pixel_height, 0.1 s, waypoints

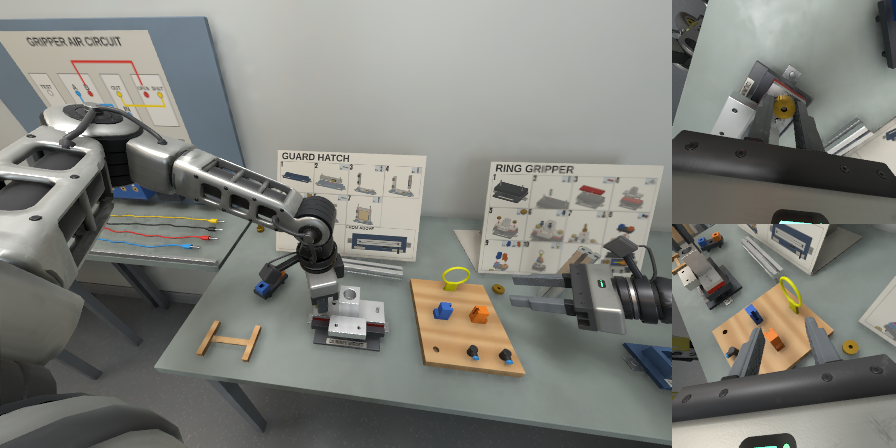R 358 370 267, -67 55 50, 59 0 80, 50. L -32 414 274, 0 100 0, -25 0 97, 25. Base. Head 22 38. Camera 493, 0 61 79, 100 0 0

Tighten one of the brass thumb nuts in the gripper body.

R518289124500500500500 L320299080500519500475 B500500500 E498500
